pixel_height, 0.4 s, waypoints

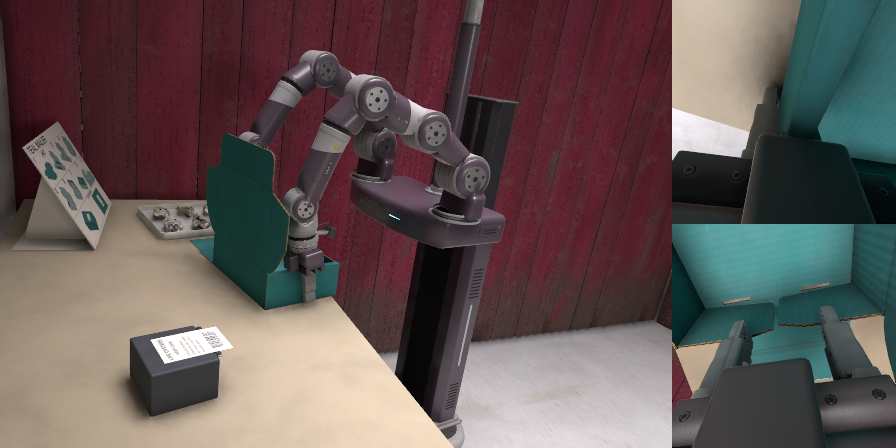R -192 461 1325, -2 100 -1, -80 -2 -60, 66. L -8 533 1112, 15 99 8, -58 3 81, 14. Base. Camera 551, 3 30 95, 99 -11 0

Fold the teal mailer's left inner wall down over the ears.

R244229085501502498501 L306296012501501495490 B500500500
